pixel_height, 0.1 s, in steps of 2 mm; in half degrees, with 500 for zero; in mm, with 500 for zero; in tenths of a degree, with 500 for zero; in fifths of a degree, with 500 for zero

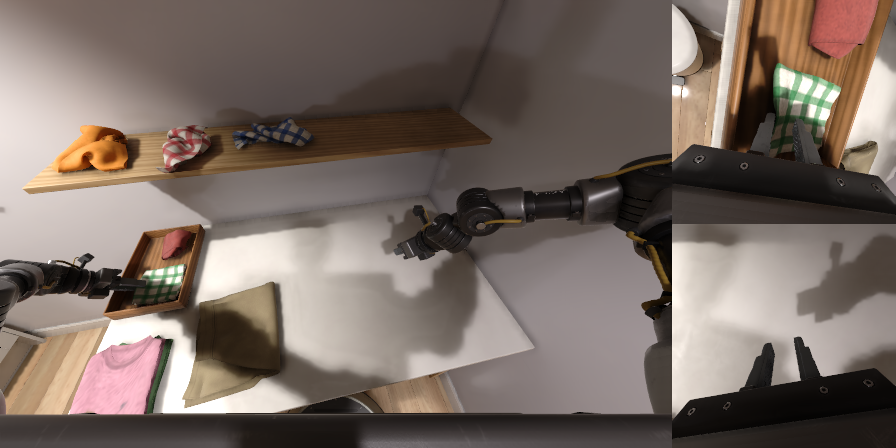R 211 581 417, -24 88 41, 87 1 49, 29. L -669 701 352, 41 85 33, 86 -48 16, 26. Base. Head 0 48. Camera 1523, 0 74 67, 100 0 0

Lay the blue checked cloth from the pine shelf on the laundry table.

R401248471 L130284418501499504500 B500500500 E499500
